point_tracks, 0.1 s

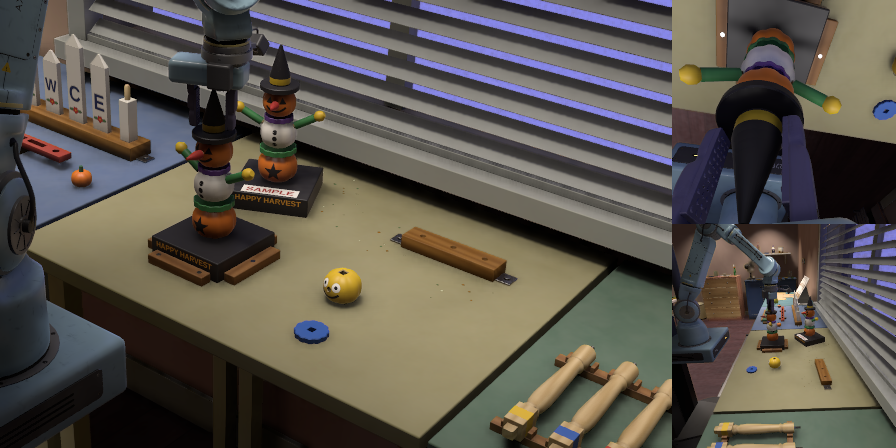R -153 -145 1562, -5 89 46, 98 13 -15, 40. Camera 817, 5 -88 -46
0: (226.0, 36.3, 1.507)
1: (204.6, 116.5, 1.567)
2: (246.3, 121.7, 1.558)

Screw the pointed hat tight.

0: (226.4, 33.6, 1.515)
1: (204.7, 117.6, 1.561)
2: (246.9, 114.6, 1.579)
